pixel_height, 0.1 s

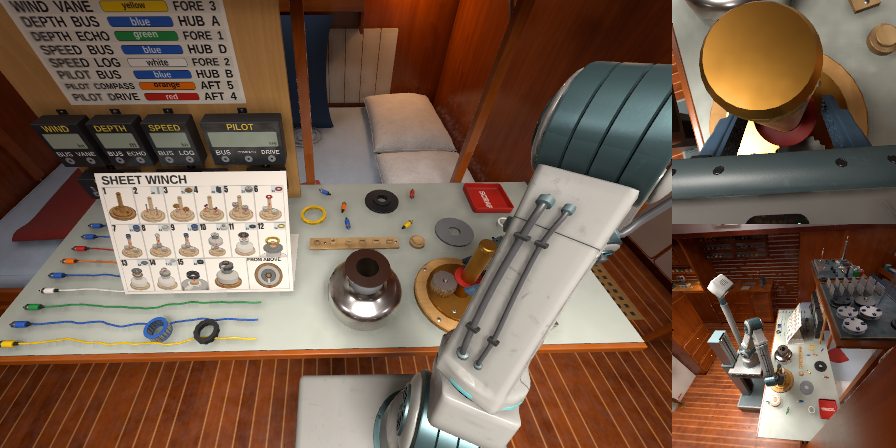R 306 554 354, -59 79 15, 24 0 97, 70. Base. Head -1 47. Camera 646, 0 73 68, 100 0 0

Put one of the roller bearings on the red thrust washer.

R476272106500499500500 B500500500
